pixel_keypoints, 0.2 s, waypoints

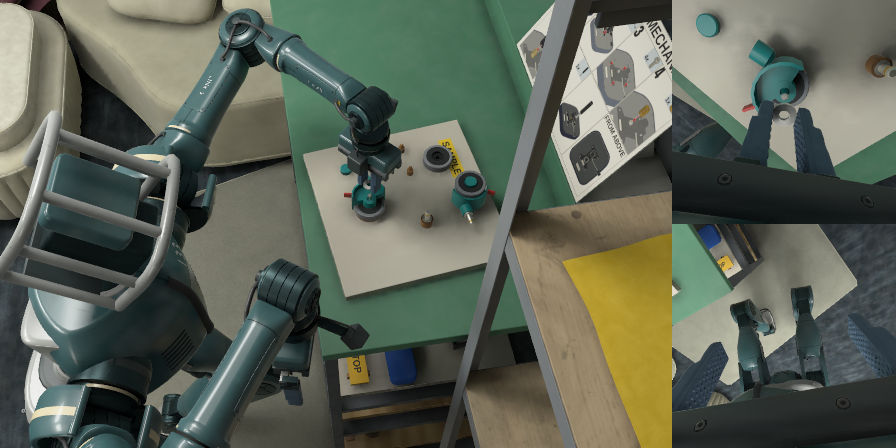R -50 190 1123, 3 54 84, -11 84 -53, 110. L 63 -80 1495, 3 53 84, 76 54 -36, 21. Base. Camera 1337, -3 -54 -84

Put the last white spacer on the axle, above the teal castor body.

R458644500 L534390517539454516526440515 B500500500
